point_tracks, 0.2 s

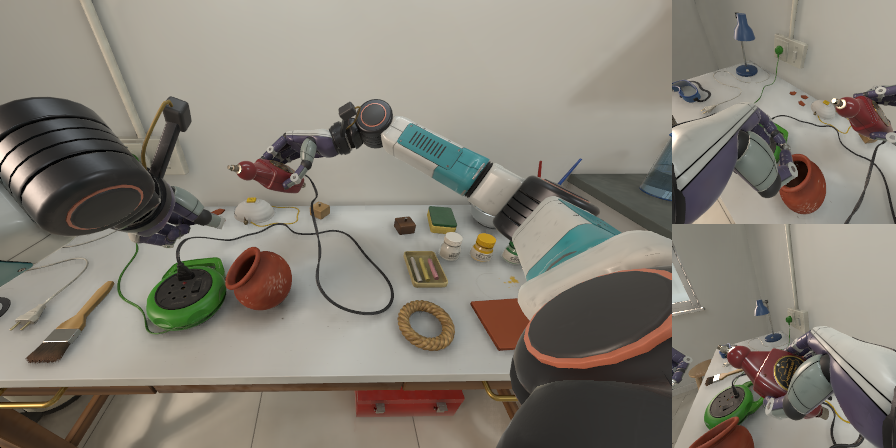R -121 -102 537, -60 79 -6, -74 -54 40, 67, tips 15 11 122, 20 94 122, 3 92 123, -13 94 121, -28 99 99. L -189 -1 405, 42 34 84, 86 14 -49, 0, tips 18 -36 104, 19 -57 104, 7 -33 74, -8 -29 68, -17 -31 60. Camera 1202, 0 -82 -58
0: (311.3, 126.9, 0.544)
1: (289.6, 182.8, 0.519)
2: (261.6, 163.1, 0.554)
3: (0.015, 0.011, 0.122)
4: (0.020, 0.094, 0.122)
5: (0.003, 0.092, 0.123)
6: (-0.013, 0.094, 0.121)
7: (-0.028, 0.099, 0.099)
10: (125.6, 186.6, 0.304)
11: (215.1, 223.4, 0.400)
12: (206.9, 221.6, 0.410)
13: (0.018, -0.036, 0.104)
14: (0.019, -0.057, 0.104)
15: (0.007, -0.033, 0.074)
16: (-0.008, -0.029, 0.068)
17: (-0.017, -0.031, 0.060)

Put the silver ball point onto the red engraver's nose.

0: (311.4, 126.1, 0.543)
1: (287.1, 180.3, 0.522)
2: (263.9, 164.0, 0.550)
3: (0.019, 0.059, 0.104)
4: (0.020, 0.077, 0.124)
5: (0.005, 0.070, 0.121)
6: (-0.013, 0.088, 0.122)
10: (110.8, 173.3, 0.298)
11: (209.5, 203.7, 0.396)
12: (201.1, 203.6, 0.405)
13: (0.017, -0.039, 0.102)
14: (0.020, -0.051, 0.101)
16: (-0.008, -0.029, 0.065)
17: (-0.016, -0.031, 0.060)
